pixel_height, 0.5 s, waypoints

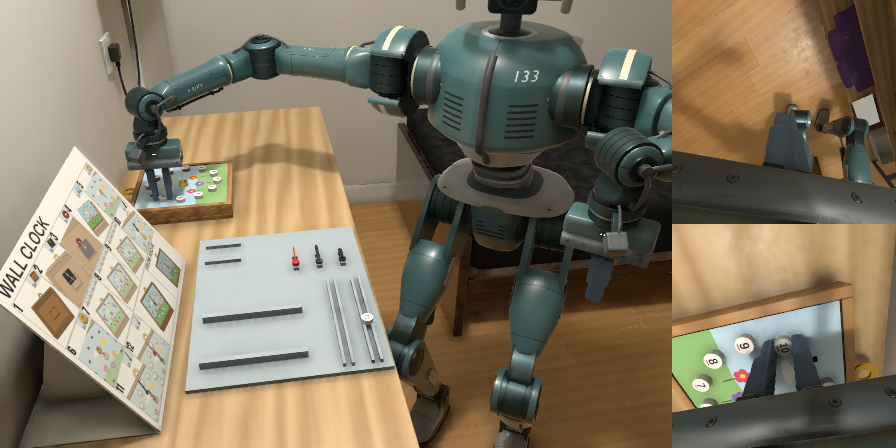R -403 637 1194, 0 100 1, -99 0 -13, 18. L 352 542 692, 0 100 1, -83 0 55, 0. Base. Camera 690, -1 52 85, 100 3 0

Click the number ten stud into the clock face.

R162195047500500500482 L594290148
